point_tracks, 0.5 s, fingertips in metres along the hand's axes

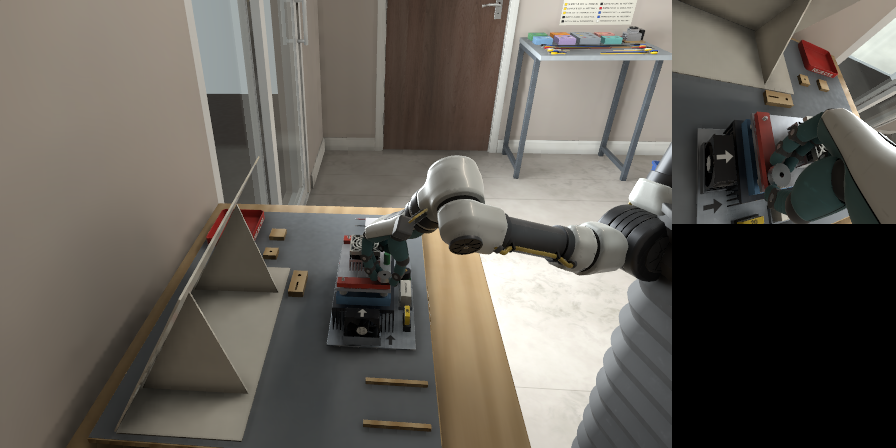R 84 87 841, 2 86 52, -76 -32 56, 19, tips 15 28 125, 24 62 126, 7 63 125, -10 40 66, -21 39 60. Base. Camera 1466, -2 -85 -52
0: (385.6, 213.3, 0.779)
1: (393.1, 278.0, 0.830)
2: (374.3, 269.4, 0.852)
3 thumb: (0.015, 0.028, 0.125)
4 index: (0.024, 0.062, 0.126)
5 middle: (0.007, 0.063, 0.125)
6 ring: (-0.010, 0.040, 0.066)
7 little: (-0.021, 0.039, 0.060)
base: (0.000, 0.000, 0.000)

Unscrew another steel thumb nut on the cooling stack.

0: (385.0, 213.7, 0.779)
1: (389.5, 274.6, 0.839)
2: (377.2, 273.3, 0.843)
3 thumb: (0.016, 0.043, 0.120)
4 index: (0.023, 0.055, 0.123)
5 middle: (0.006, 0.058, 0.123)
6 ring: (-0.010, 0.040, 0.063)
7 little: (-0.021, 0.039, 0.057)
